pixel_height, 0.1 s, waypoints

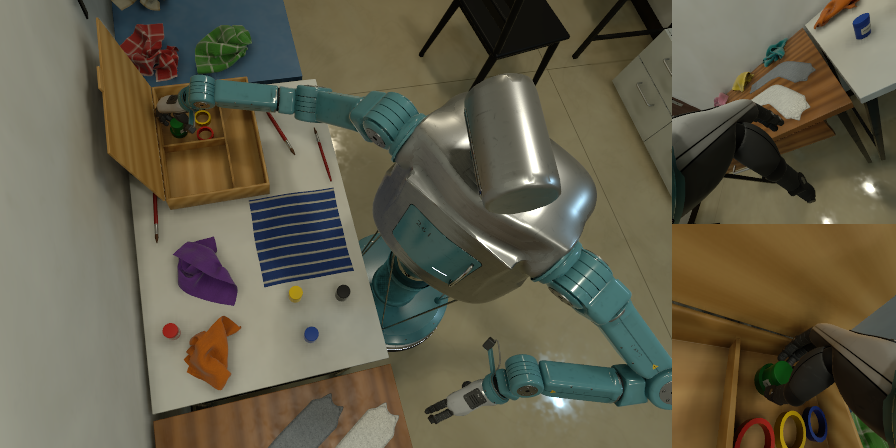R -313 1232 771, 0 100 0, -94 0 35, 43, tips 15 18 124, 21 76 126, 4 76 125. L 420 1182 26, 0 100 1, 84 -1 54, 96, tips 15 12 123, 21 -106 124, 4 -106 125. Base. Camera 1275, 11 92 36, 99 -12 0

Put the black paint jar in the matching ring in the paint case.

R171117093500500500520t500490500i500510500m500510500 L448398092499500501500 B500500500
